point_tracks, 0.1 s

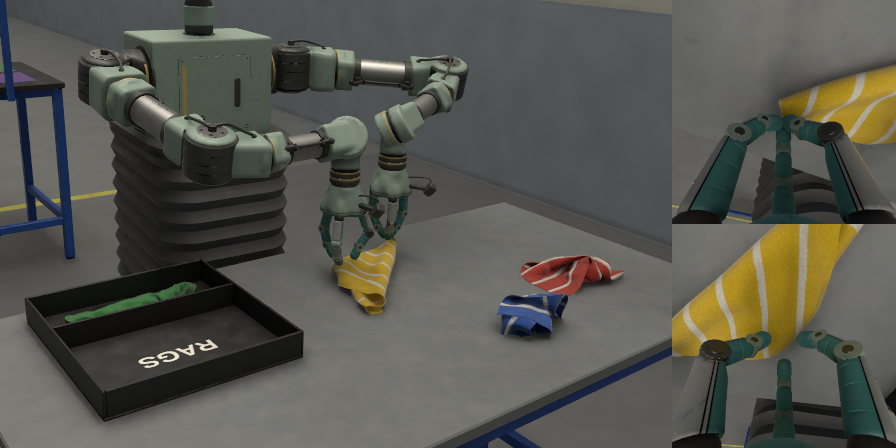R 12 60 1599, -3 94 34, -96 7 -28, 34, tips 0 -25 147, 22 13 147, -21 13 147. L 113 18 1737, -4 94 35, 8 35 -93, 0, tips 0 7 146, 6 -6 147, -6 -4 147. Base. Camera 655, 4 -94 -34
0: (343.2, 196.4, 1.558)
1: (353.8, 251.8, 1.606)
2: (328.4, 253.9, 1.591)
3: (0.000, -0.025, 0.147)
4: (0.022, 0.013, 0.147)
5: (-0.021, 0.013, 0.147)
10: (390.1, 179.1, 1.696)
11: (387.1, 233.0, 1.728)
12: (385.8, 229.7, 1.746)
13: (0.000, 0.007, 0.146)
14: (0.006, -0.006, 0.147)
15: (-0.006, -0.004, 0.147)
base: (0.000, 0.000, 0.000)

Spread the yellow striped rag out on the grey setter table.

0: (332.3, 199.2, 1.540)
1: (343.4, 255.3, 1.588)
2: (317.2, 257.2, 1.574)
4: (0.022, 0.012, 0.147)
5: (-0.022, 0.012, 0.147)
10: (381.8, 181.5, 1.675)
11: (379.6, 238.6, 1.692)
12: (376.8, 229.9, 1.741)
13: (0.000, -0.018, 0.129)
14: (-0.024, 0.014, 0.120)
15: (0.024, 0.014, 0.120)
base: (-0.001, 0.013, 0.012)
